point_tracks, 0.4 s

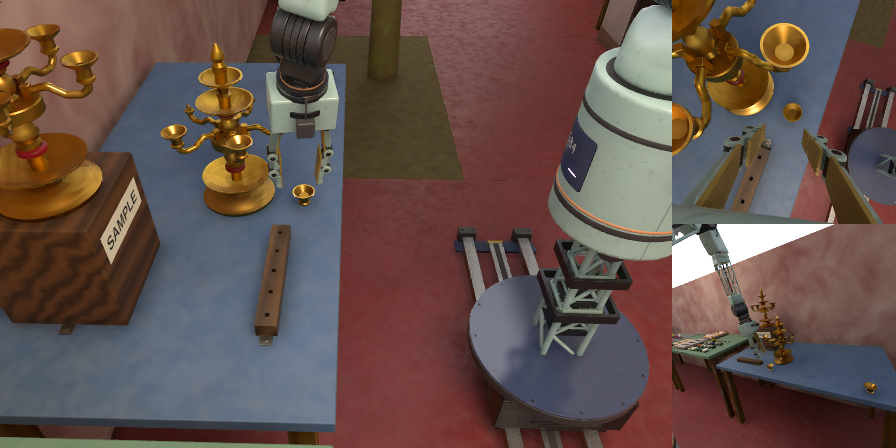R -78 -107 1094, -8 56 82, 98 -10 17, 73. Base. Camera 784, 0 -74 -67
0: (299.4, 132.5, 0.995)
1: (276.1, 174.3, 1.087)
2: (319.6, 170.6, 1.102)
base: (0.000, 0.000, 0.000)

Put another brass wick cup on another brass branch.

0: (302.9, 130.7, 1.058)
1: (281.5, 171.5, 1.148)
2: (321.9, 164.8, 1.167)
